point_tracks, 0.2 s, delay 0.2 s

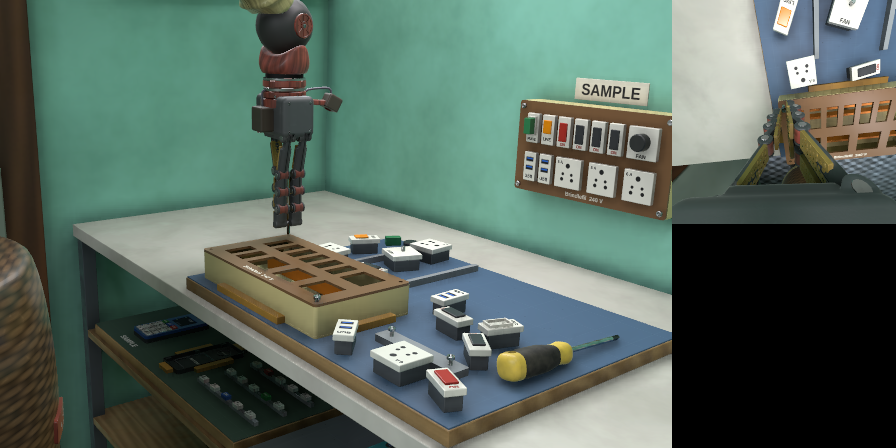R -79 -16 1181, -2 97 24, 53 22 -82, 7. Camera 380, 2 -97 -25
0: (283.4, 133.7, 1.151)
1: (279.2, 210.5, 1.192)
2: (287.8, 214.1, 1.169)

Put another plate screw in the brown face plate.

0: (283.1, 137.3, 1.153)
1: (280.0, 214.3, 1.190)
2: (286.4, 217.1, 1.174)
